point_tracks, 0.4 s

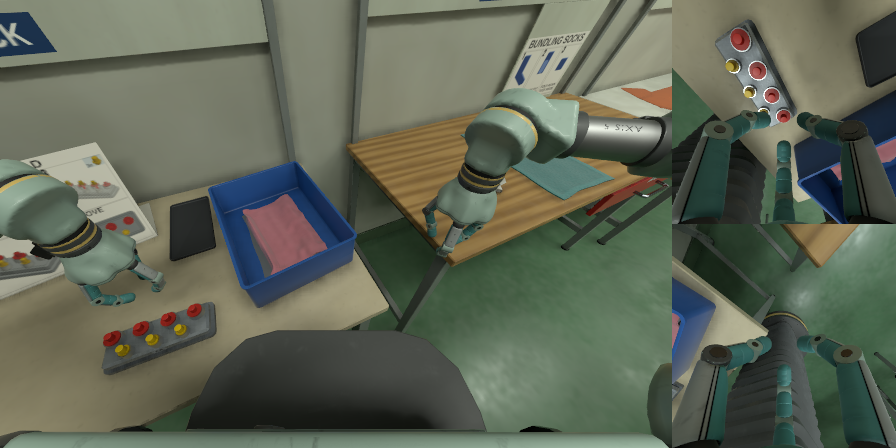R 222 32 488, -1 66 75, 59 61 -53, 35, tips 0 -25 147, 22 13 147, -22 13 146. L -384 122 468, -1 64 77, -43 -70 57, 36, tips 0 26 146, 23 -13 146, -22 -13 147. Base. Head 0 48. Camera 604, 0 -67 -75
0: (467.3, 195.1, 0.398)
1: (431.6, 230.4, 0.502)
2: (453.8, 247.6, 0.473)
3: (0.000, -0.025, 0.147)
4: (0.022, 0.013, 0.147)
5: (-0.022, 0.013, 0.146)
10: (94.2, 251.6, 0.375)
11: (141.6, 272.9, 0.483)
12: (140.6, 296.8, 0.452)
13: (0.000, 0.026, 0.146)
14: (0.023, -0.013, 0.146)
15: (-0.022, -0.013, 0.147)
base: (0.000, 0.000, 0.000)
head: (0.001, 0.838)

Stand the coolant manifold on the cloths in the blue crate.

0: (517.7, 199.4, 0.391)
1: (471.7, 233.8, 0.497)
2: (495.5, 252.6, 0.465)
5: (-0.022, 0.013, 0.147)
10: (56.8, 285.2, 0.339)
11: (117.4, 302.6, 0.446)
12: (111.4, 331.3, 0.411)
14: (0.022, -0.013, 0.146)
